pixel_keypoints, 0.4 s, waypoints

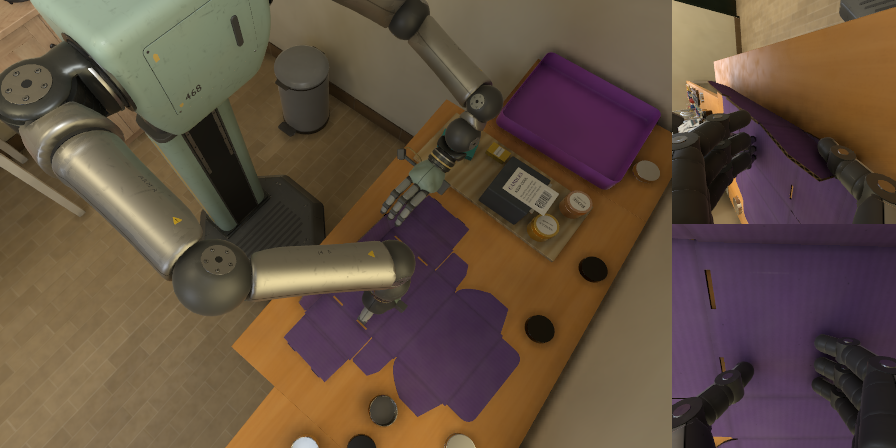R 98 182 935, 1 36 93, 64 -72 27, 57, tips 0 -38 144, 23 37 146, 0 36 146, -23 34 146. L 153 -28 979, -57 74 37, 43 -12 89, 64, tips 0 42 145, 23 -39 147, 0 -39 147, -23 -39 147. Base. Camera 957, 0 -36 -93

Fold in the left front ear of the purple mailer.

R543601517529632516547598514t500502500i500498501m500498501r500500500 L600453462571507462563514466t500500500i500500500m500500500r500500500 B500500500
